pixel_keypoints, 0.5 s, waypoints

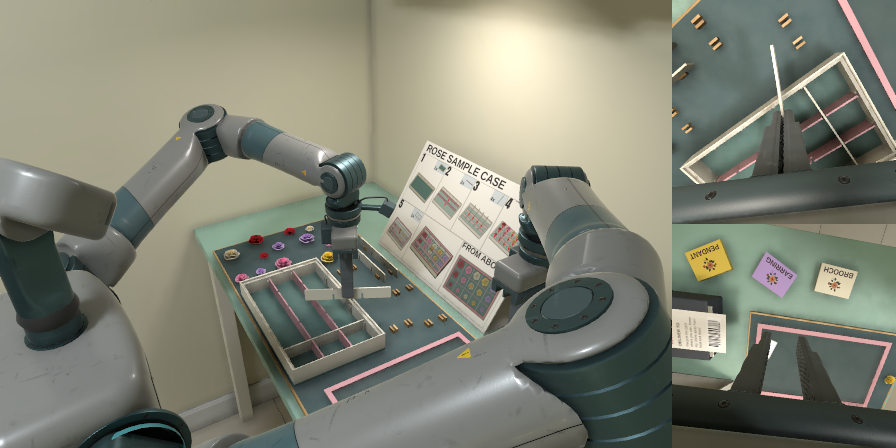R 290 186 773, 5 87 49, -89 27 -38, 34. L 24 137 1048, 5 87 49, -1 49 -87, 2. Base. Camera 727, -5 -87 -49

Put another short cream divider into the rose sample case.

R699585500 L474537490480615492478608487 B500500500
